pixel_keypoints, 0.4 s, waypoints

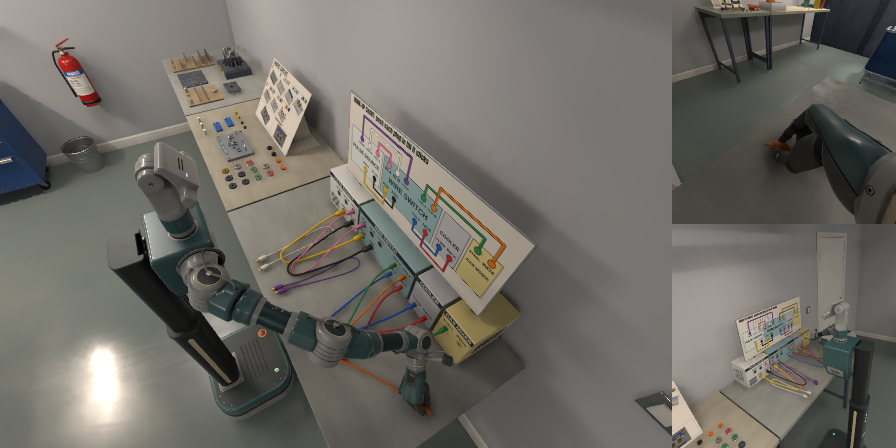R 279 575 976, 41 81 41, -59 58 -56, 2, tips 16 35 124, 15 59 126, 7 45 62, -10 43 56, -22 42 51. Base. Camera 1979, 1 -65 -76

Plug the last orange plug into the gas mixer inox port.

R577731453593759456592766461t501520493i503480493m500500500r500500500l500500500 B500500501
